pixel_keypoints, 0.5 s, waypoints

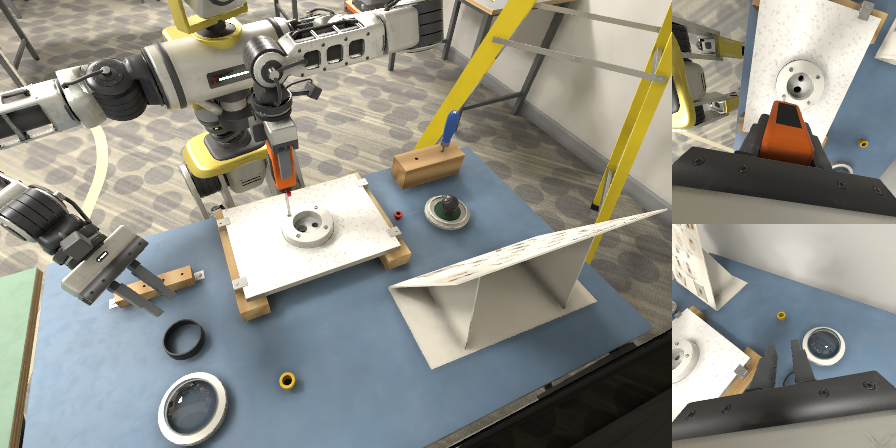R -276 123 554, 70 65 31, -39 70 -59, 21. L -110 -120 707, 0 63 77, 40 71 -58, 42. Base. Camera 705, 1 -64 -77

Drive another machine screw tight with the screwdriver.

R257544500 L437323464450417472442393465 B500500500
